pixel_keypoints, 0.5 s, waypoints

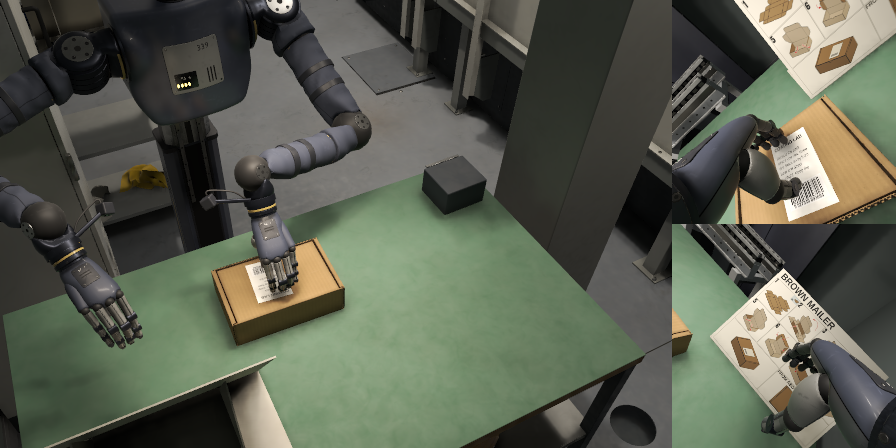R -392 179 1169, 16 79 59, 70 34 -63, 83, tips 15 -2 124, 21 96 125, 4 96 125, -13 97 122, -28 96 107. L -142 105 1366, -1 68 73, -40 -67 63, 55, tips 15 -16 124, 21 -84 126, 4 -88 125, -13 -91 122, -28 -92 108. Base. Camera 1150, 0 -70 -71

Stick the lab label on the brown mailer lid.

R261572500273628499299662502t500500500i500500500m500499500r500499500l500500500 L429524511427559513441603505t500511500i500496500m500498500r500500500l500500500 B500500500
